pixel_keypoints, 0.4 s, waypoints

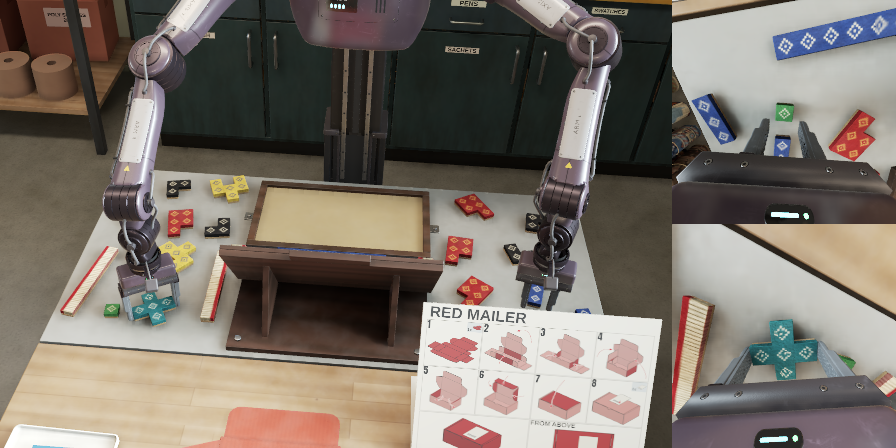R -389 176 1630, -3 76 65, -90 26 -34, 89. L 421 168 1610, -3 76 65, -95 -22 21, 41. Base. Camera 1204, 2 -76 -65

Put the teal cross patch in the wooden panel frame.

R313537493344590493297610495 L710556500 B500500500
